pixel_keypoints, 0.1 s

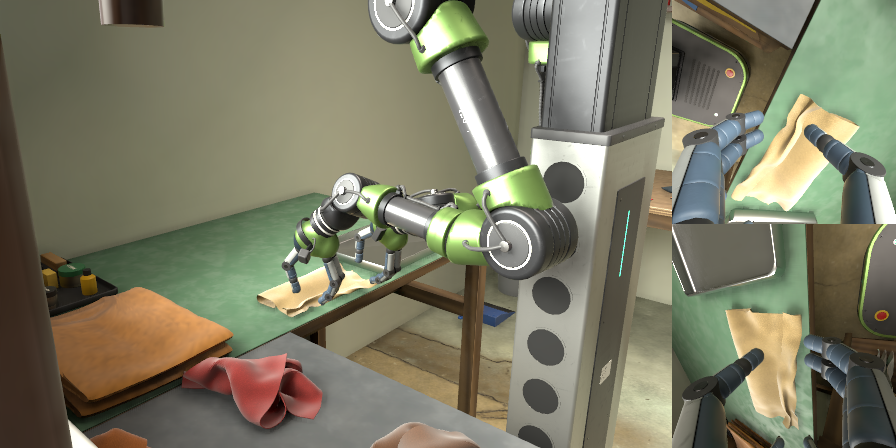R 72 95 1292, -35 72 60, 62 66 -42, 44, tips 0 -31 145, 12 30 147, -12 30 147. L -50 133 1173, -11 90 42, -92 -25 29, 44, tips 0 31 145, 12 -30 147, -12 -30 146. Base. Camera 534, -1 -95 -30

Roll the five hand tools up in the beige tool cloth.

R555505499522547500543579498t500499500i500500500m500500500 L481519499460591499491605498t500500500i500500500m500500500 B500500500
